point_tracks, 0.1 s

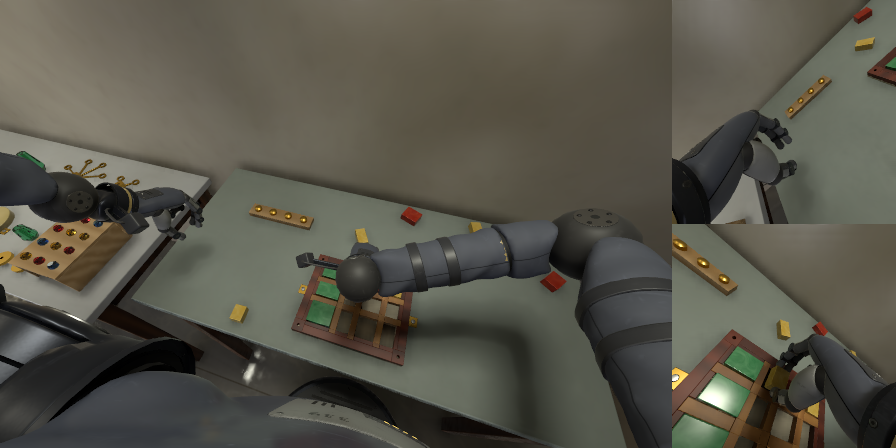R 51 120 633, 0 60 80, 29 -77 57, 30, tips 15 22 124, 23 67 126, 6 67 125, -10 42 56, -22 42 51. L -333 10 583, 0 60 80, -44 72 -54, 25, tips 15 -27 125, 24 -67 125, 6 -67 125, -10 -40 66, -21 -39 60. Base. Camera 634, 0 -60 -80
0: (359.7, 246.2, 0.537)
1: (353.4, 281.1, 0.619)
2: (358.4, 263.3, 0.648)
3: (0.015, 0.022, 0.124)
4: (0.023, 0.067, 0.126)
5: (0.006, 0.067, 0.125)
6: (-0.010, 0.042, 0.056)
7: (-0.022, 0.042, 0.051)
10: (157.7, 189.6, 0.487)
11: (179.3, 234.6, 0.570)
12: (194.3, 220.2, 0.595)
13: (0.015, -0.027, 0.125)
14: (0.024, -0.067, 0.125)
15: (0.006, -0.067, 0.125)
16: (-0.010, -0.040, 0.066)
17: (-0.021, -0.039, 0.060)
base: (0.000, 0.000, 0.000)

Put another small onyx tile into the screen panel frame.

0: (363.8, 244.4, 0.546)
1: (354.1, 278.3, 0.627)
2: (357.5, 266.3, 0.649)
3: (0.018, 0.050, 0.116)
4: (0.022, 0.053, 0.121)
5: (0.005, 0.055, 0.120)
7: (-0.021, 0.041, 0.052)
10: (157.6, 189.7, 0.487)
11: (179.3, 234.6, 0.571)
12: (194.2, 220.2, 0.595)
14: (0.024, -0.068, 0.125)
17: (-0.021, -0.039, 0.059)
